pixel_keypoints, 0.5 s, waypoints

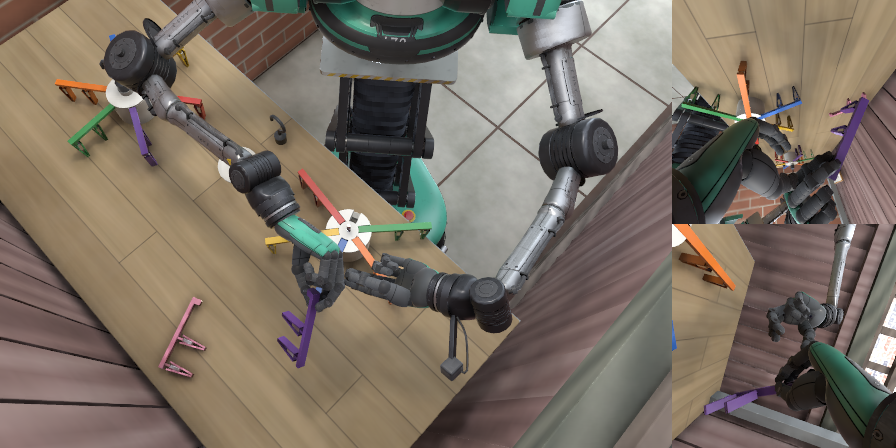R -35 121 801, -8 99 7, 99 9 -9, 0, tips 16 43 122, 20 54 125, 4 58 126, -10 40 66, -21 39 60. L 28 88 822, -96 -27 5, -2 -12 -99, 34, tips 14 -21 124, 24 -70 125, 7 -70 125, -9 -40 66, -21 -39 60. Base. Camera 1023, 0 -35 -94

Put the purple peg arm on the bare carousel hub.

R418482397438590450450586449t500507497i500498499m500496498r500500501l501500500 L574642462505587485502609469t501498500m500500500r499500500l500500500 B500500500
